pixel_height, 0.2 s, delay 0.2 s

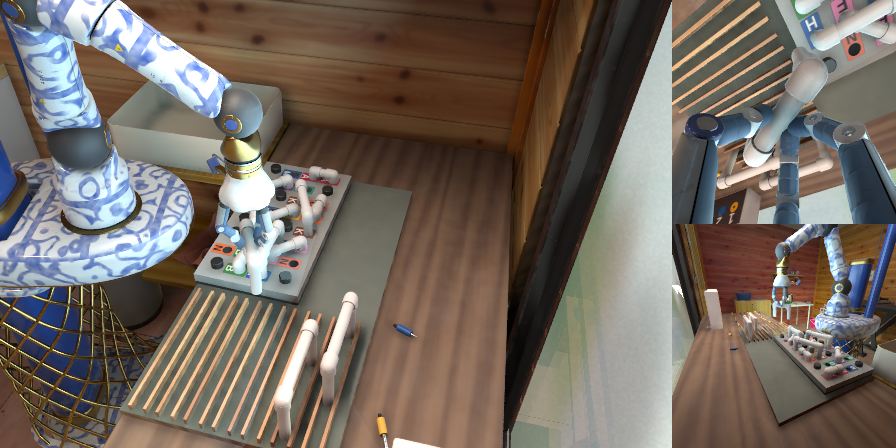R -143 707 780, 0 100 -1, 97 0 26, 11, tips 0 -19 146, 5 9 143, -6 9 142. Base. Camera 920, 0 65 76, 100 -1 0

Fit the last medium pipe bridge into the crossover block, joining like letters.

R262198221501468500489t500524487i483484485m516485486 B500500500
